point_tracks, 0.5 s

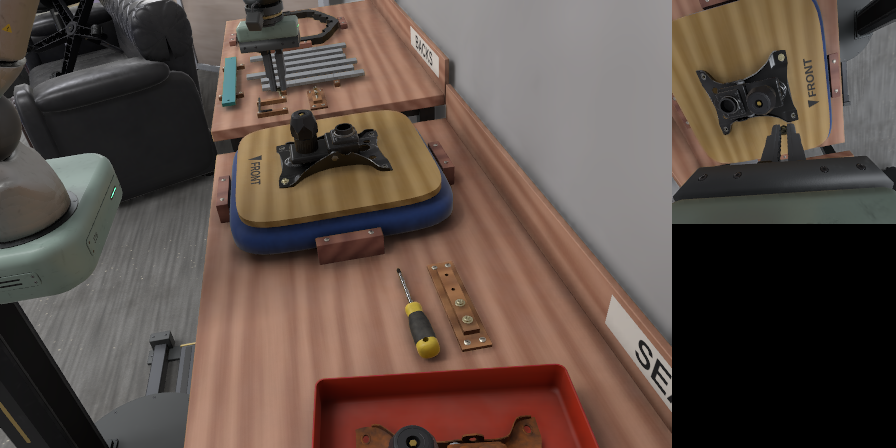R -114 -277 1069, 11 81 58, -99 9 7, 8. Base. Camera 624, -11 -81 -58
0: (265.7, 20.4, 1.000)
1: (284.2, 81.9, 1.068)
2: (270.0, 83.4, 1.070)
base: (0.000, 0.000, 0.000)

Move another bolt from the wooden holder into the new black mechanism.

0: (264.4, 64.7, 1.081)
1: (279.7, 119.3, 1.150)
2: (270.4, 120.2, 1.151)
